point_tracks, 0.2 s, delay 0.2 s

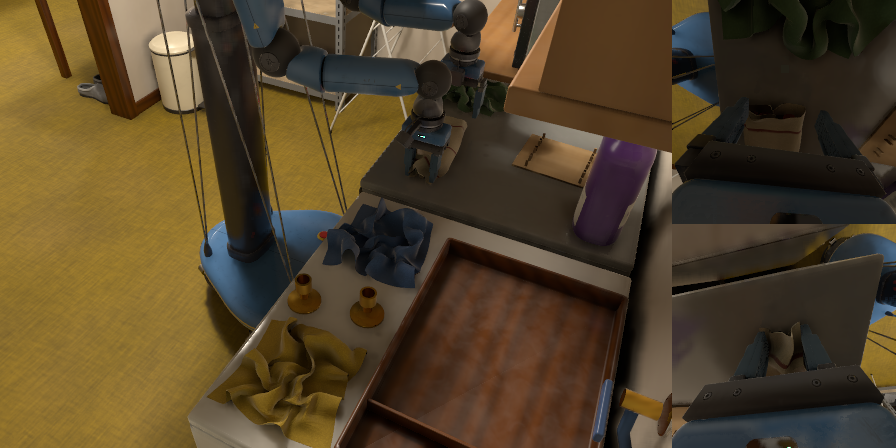R 189 -116 1244, 0 74 67, -89 -30 34, 46. L 295 -290 1382, 0 74 67, 89 31 -34, 94. Base. Camera 1610, 0 -74 -67
0: (425.8, 124.3, 1.163)
1: (434.3, 174.8, 1.233)
2: (406.3, 166.6, 1.255)
10: (462.0, 60.0, 1.302)
11: (477.0, 111.2, 1.363)
12: (432.8, 100.2, 1.402)
base: (0.000, 0.000, 0.000)

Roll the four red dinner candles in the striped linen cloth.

0: (425.8, 124.8, 1.164)
1: (435.2, 175.6, 1.232)
2: (405.3, 166.9, 1.257)
10: (460.0, 52.0, 1.288)
11: (477.0, 103.7, 1.346)
12: (432.0, 94.1, 1.388)
